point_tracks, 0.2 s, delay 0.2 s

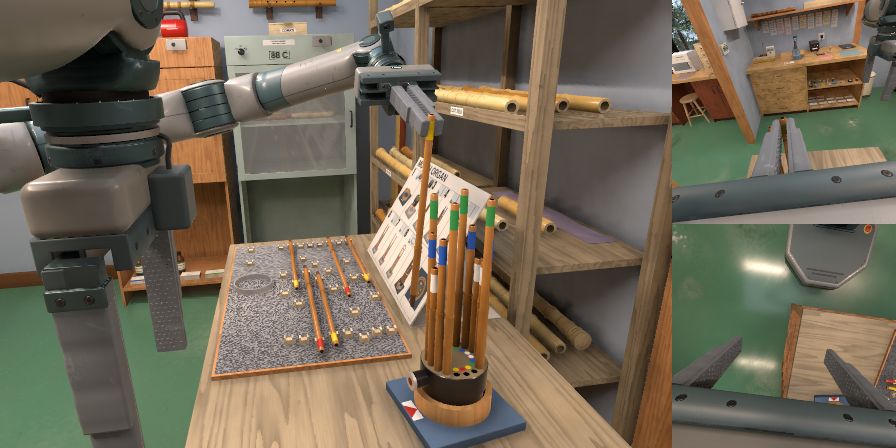R -133 118 331, 3 95 31, -14 -31 94, 128. L 128 -137 633, 22 62 -76, -98 11 -20, 9. Base. Camera 489, -3 -95 -31
0: (121.8, 229.5, 0.294)
1: (120.3, 470.0, 0.262)
2: (170.7, 332.4, 0.401)
10: (399.8, 89.1, 0.723)
11: (418.2, 124.3, 0.630)
12: (437.8, 123.0, 0.635)
base: (0.000, 0.000, 0.000)

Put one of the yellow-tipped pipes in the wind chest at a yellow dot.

0: (121.9, 229.6, 0.294)
1: (120.4, 470.1, 0.262)
2: (170.7, 332.4, 0.401)
10: (417.9, 101.2, 0.686)
11: (447.1, 124.0, 0.581)
12: (461.6, 123.1, 0.585)
